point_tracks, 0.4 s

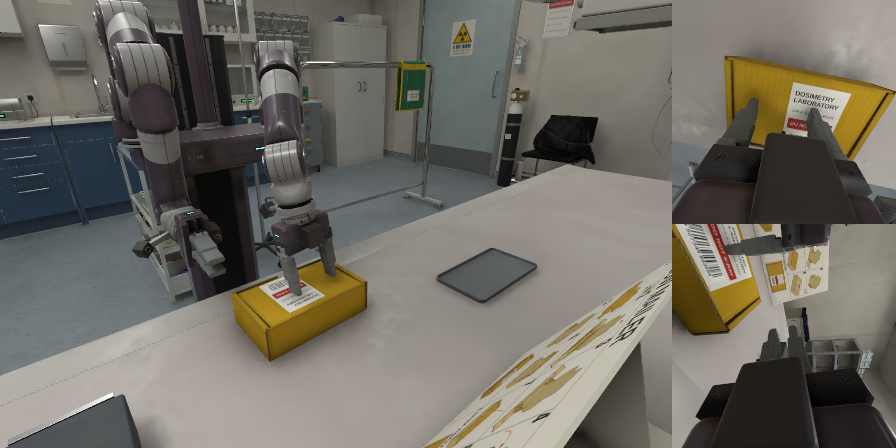R -210 69 600, 62 44 -65, 8 -86 -51, 15. L -43 102 654, 18 92 35, -78 35 -53, 70. Base. Camera 428, -3 -92 -39
0: (189.3, 231.3, 0.677)
1: (214.6, 271.0, 0.609)
2: (212.7, 254.7, 0.591)
10: (298.3, 218.4, 0.612)
11: (292.0, 287.8, 0.630)
12: (330.6, 267.2, 0.677)
base: (0.000, 0.000, 0.000)

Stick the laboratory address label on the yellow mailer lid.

0: (156.3, 230.9, 0.626)
1: (179.7, 274.0, 0.557)
2: (176.4, 256.3, 0.539)
10: (286.2, 212.3, 0.640)
11: (280.6, 278.9, 0.658)
12: (318.4, 259.6, 0.706)
